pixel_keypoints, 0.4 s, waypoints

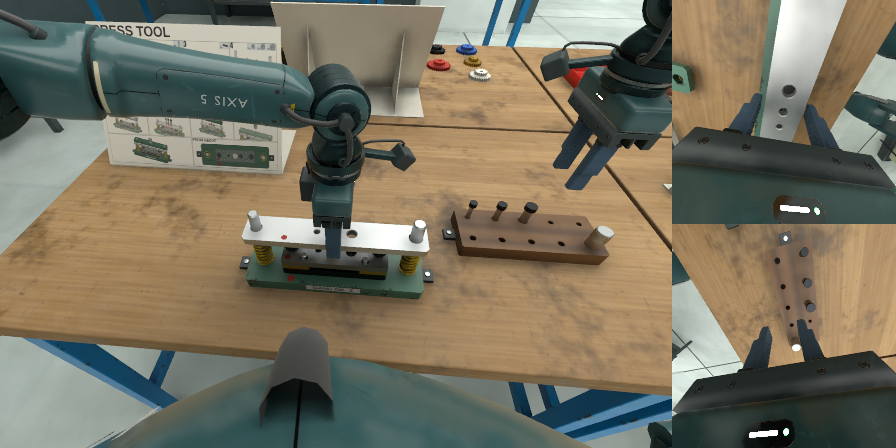R 332 -75 444, 0 67 74, 9 -74 67, 36. L -1 13 482, 0 67 74, -9 74 -67, 60. Base. Head -5 48. Camera 1321, 0 -67 -74

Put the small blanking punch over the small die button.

R760305557717441548704405544 L498390443495524451500465457 B500500500
